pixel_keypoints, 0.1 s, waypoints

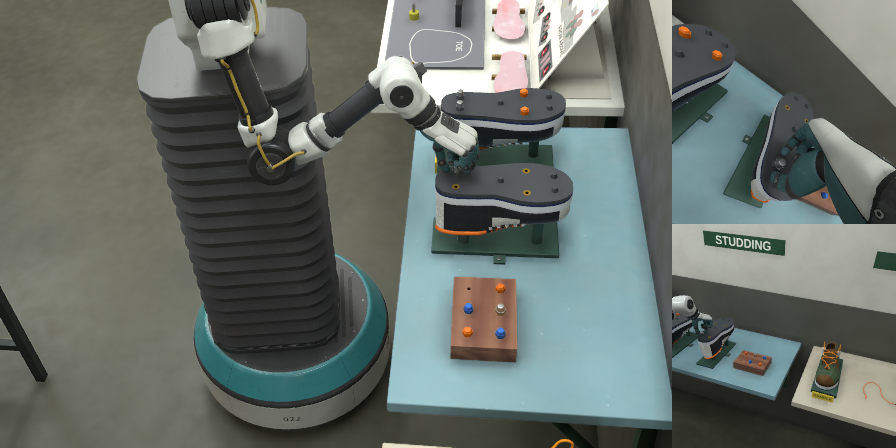R 240 -113 1732, 8 71 70, 97 9 -21, 15, tips 15 26 125, 15 68 125, 7 44 71, -10 40 63, -21 39 57. Base. Camera 1338, -8 -71 -70

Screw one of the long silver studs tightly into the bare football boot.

R620343500612416497626412503t500500500i500499500m500500502r500500502l500500502 B500500500
